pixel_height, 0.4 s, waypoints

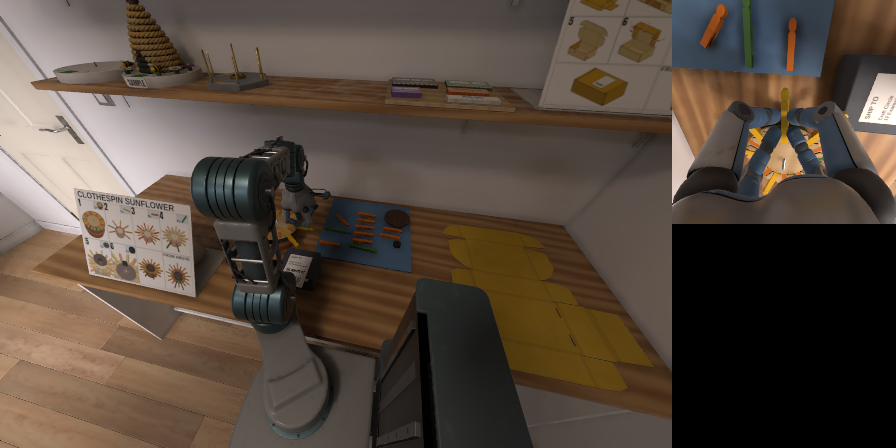R -121 550 591, 2 99 12, -81 8 -58, 19, tips 0 -19 157, 18 0 157, 0 18 157, -18 0 157. Base. Head -78 44. Camera 676, 0 69 72, 100 0 0

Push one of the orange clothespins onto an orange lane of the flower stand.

R329233073487505502509t500496501i505500501m500505501r495500501 B500500500 E500500
